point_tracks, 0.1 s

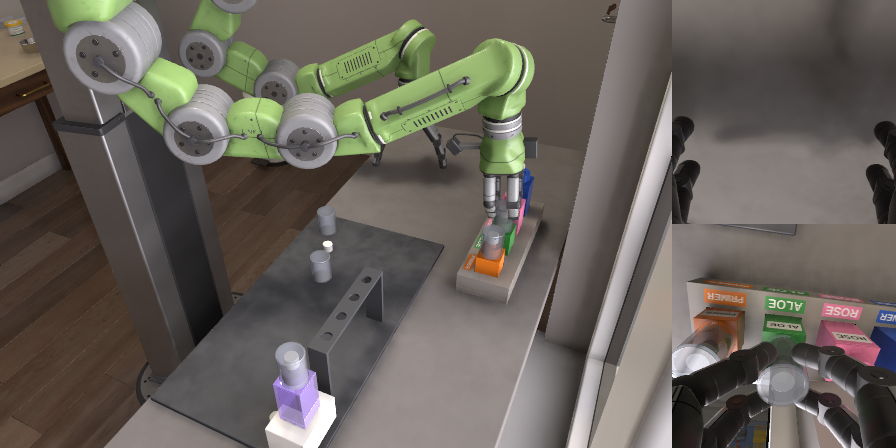R 292 -28 980, 19 80 57, 33 -60 73, 10, tips 20 -12 144, 18 14 146, -18 14 145, -18 -15 145. L 167 -146 1278, 3 89 45, 98 5 -18, 126, tips 18 74 147, 18 -74 147, -18 -74 147, -18 74 147. Base. Camera 1453, -6 -80 -59
0: (501.7, 146.3, 0.912)
1: (502.6, 212.1, 0.969)
2: (504.5, 202.2, 0.991)
3: (0.020, -0.012, 0.144)
4: (0.018, 0.014, 0.146)
5: (-0.018, 0.014, 0.145)
6: (-0.018, -0.015, 0.145)
10: (410.2, 105.9, 1.224)
11: (441.6, 159.4, 1.265)
12: (376.6, 157.2, 1.291)
13: (0.018, 0.074, 0.147)
14: (0.018, -0.074, 0.147)
15: (-0.018, -0.074, 0.147)
16: (-0.018, 0.074, 0.147)
base: (0.000, 0.000, 0.000)

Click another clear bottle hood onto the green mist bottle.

0: (501.4, 147.1, 0.913)
1: (502.4, 212.9, 0.969)
2: (504.3, 202.7, 0.992)
3: (0.019, -0.019, 0.146)
4: (0.018, 0.017, 0.145)
5: (-0.018, 0.017, 0.145)
6: (-0.018, -0.017, 0.145)
10: (410.1, 105.7, 1.224)
11: (441.6, 159.2, 1.265)
12: (376.5, 157.0, 1.291)
